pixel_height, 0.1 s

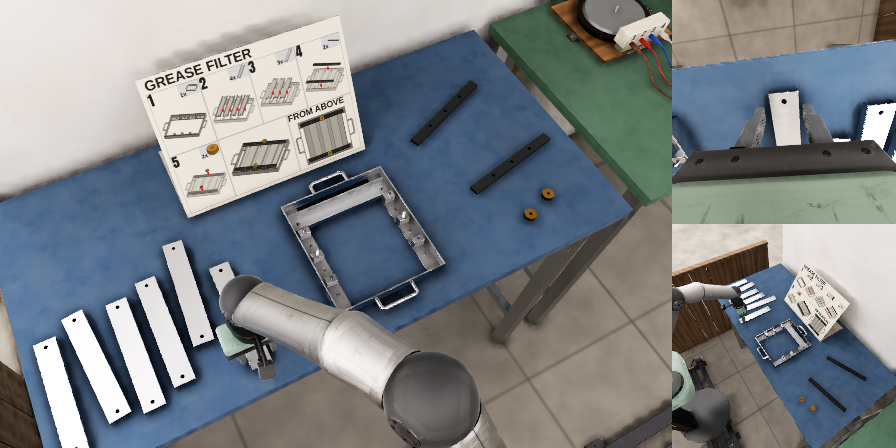R -107 1071 364, 0 100 0, -90 0 -43, 47. Base. Camera 1113, 3 86 51, 100 -3 0

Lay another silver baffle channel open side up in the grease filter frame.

R256350040500500500500 B500500500
